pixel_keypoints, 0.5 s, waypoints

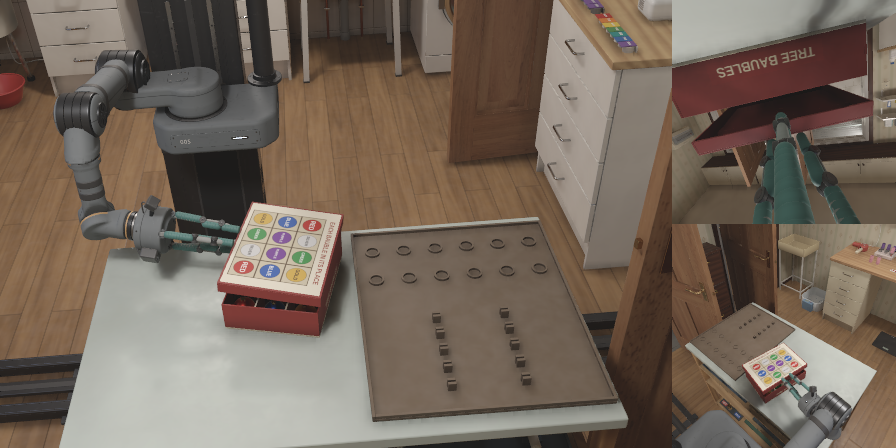R -224 35 1676, 98 14 -11, 13 -13 98, 37. Base. Camera 1164, -4 -79 -61

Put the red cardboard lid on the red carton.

R342518505392533506399528503
